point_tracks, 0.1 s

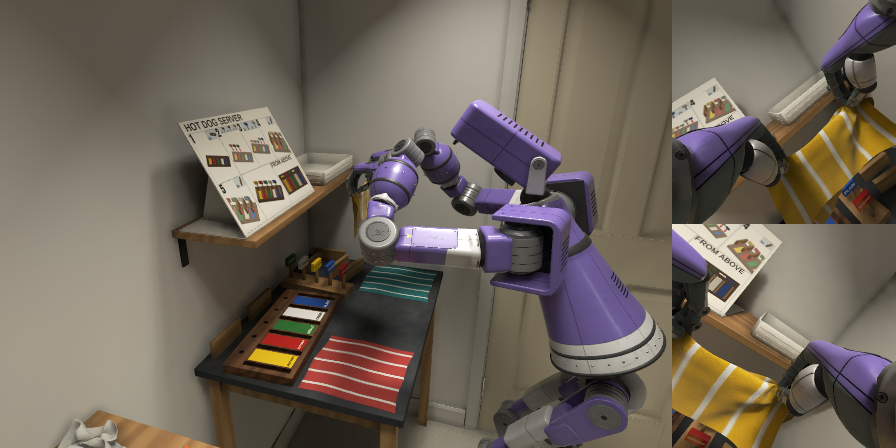R 129 -150 1468, -31 82 48, -83 -48 29, 0, tips 18 49 120, 18 63 125, 4 57 126, -12 53 122. L 74 -95 1324, -28 80 54, 74 54 -41, 0, tips 18 -57 118, 17 -66 126, 4 -59 123, -13 -59 121. Base. Camera 792, -2 -94 -34
0: (385.3, 147.8, 1.410)
1: (375.0, 180.7, 1.465)
2: (370.1, 178.1, 1.471)
3: (0.018, 0.049, 0.120)
4: (0.018, 0.063, 0.125)
5: (0.004, 0.057, 0.126)
6: (-0.012, 0.053, 0.122)
10: (371.5, 158.3, 1.259)
11: (361.5, 193.9, 1.320)
12: (356.6, 190.6, 1.328)
13: (0.018, -0.057, 0.118)
14: (0.017, -0.066, 0.126)
15: (0.004, -0.059, 0.123)
16: (-0.013, -0.059, 0.121)
base: (0.000, 0.000, 0.000)

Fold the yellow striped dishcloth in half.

0: (381.8, 158.8, 1.408)
1: (373.2, 192.0, 1.460)
2: (368.1, 189.6, 1.466)
3: (0.020, 0.073, 0.105)
4: (0.020, 0.041, 0.116)
5: (0.005, 0.042, 0.118)
10: (367.8, 170.4, 1.258)
11: (359.3, 206.5, 1.314)
12: (354.2, 203.5, 1.323)
13: (0.020, -0.075, 0.105)
14: (0.020, -0.040, 0.116)
15: (0.005, -0.054, 0.120)
16: (-0.013, -0.059, 0.122)
